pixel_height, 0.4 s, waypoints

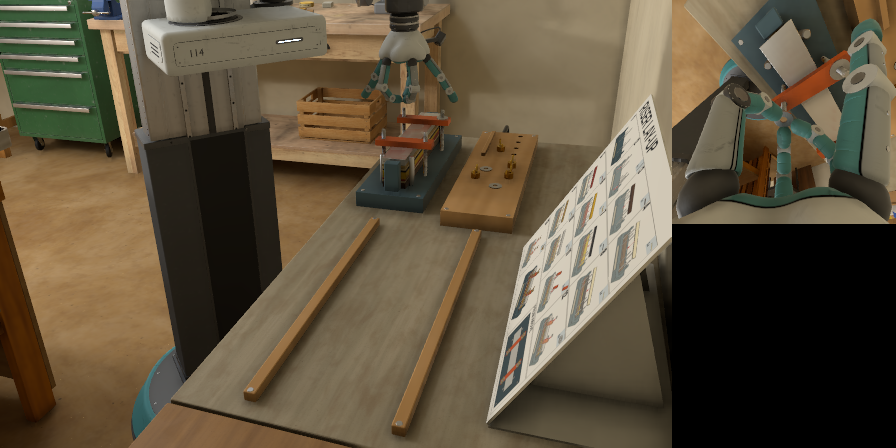R 128 387 1376, 0 100 0, -35 0 -94, 17, tips 0 -17 133, 99 -32 140, 10 13 133, -10 13 133, -98 -32 141. Camera 491, -2 44 90, 100 5 0

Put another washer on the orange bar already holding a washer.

R403103098500500500485t500503497i500500500m498497498r502497498l496499497
